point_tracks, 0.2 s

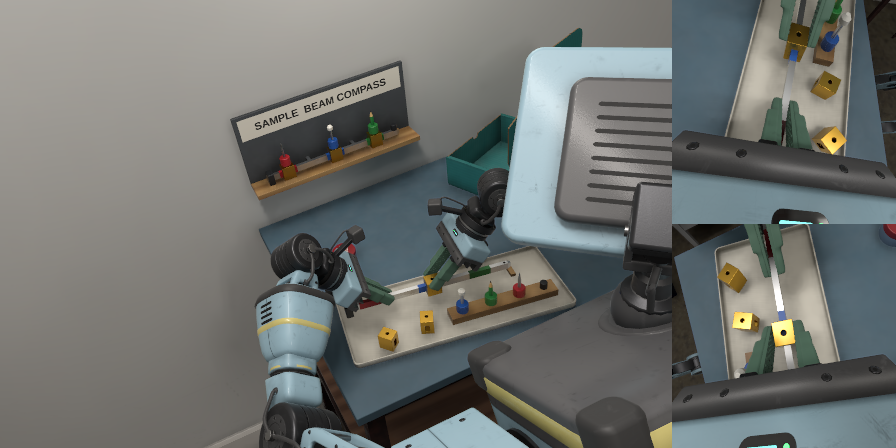R 186 103 1163, -47 76 44, -22 -59 78, 24. L 94 137 1165, 78 38 50, 22 59 -78, 7. Base. Camera 898, -17 -77 -62
0: (468.8, 229.4, 1.110)
1: (436.8, 284.7, 1.146)
2: (428.9, 269.6, 1.180)
10: (335.4, 273.8, 1.105)
11: (386.6, 299.7, 1.154)
12: (382.6, 290.1, 1.175)
base: (0.000, 0.000, 0.000)

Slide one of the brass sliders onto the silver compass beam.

0: (452.6, 234.0, 1.107)
1: (418.7, 285.0, 1.152)
2: (415.3, 278.0, 1.168)
10: (335.4, 273.9, 1.104)
11: (386.1, 298.3, 1.157)
12: (383.2, 291.1, 1.172)
